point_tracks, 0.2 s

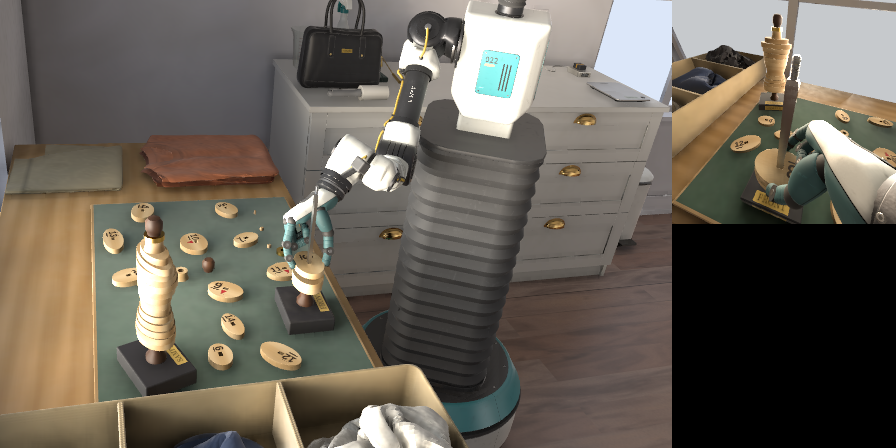R -53 69 1310, 6 100 0, -95 5 -31, 33, tips 16 12 124, 16 77 125, 7 45 63, -10 42 56, -22 42 51. Base. Camera 822, 11 -87 -47
0: (303.2, 196.0, 1.310)
1: (320.4, 258.7, 1.318)
2: (293.2, 260.7, 1.301)
3: (0.016, 0.012, 0.124)
4: (0.016, 0.077, 0.125)
5: (0.007, 0.045, 0.063)
6: (-0.010, 0.042, 0.056)
7: (-0.022, 0.042, 0.051)
base: (0.000, 0.000, 0.000)

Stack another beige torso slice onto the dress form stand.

0: (303.2, 199.7, 1.314)
1: (316.5, 262.4, 1.320)
2: (297.1, 263.8, 1.308)
3: (0.018, 0.039, 0.119)
4: (0.018, 0.050, 0.118)
6: (-0.011, 0.042, 0.056)
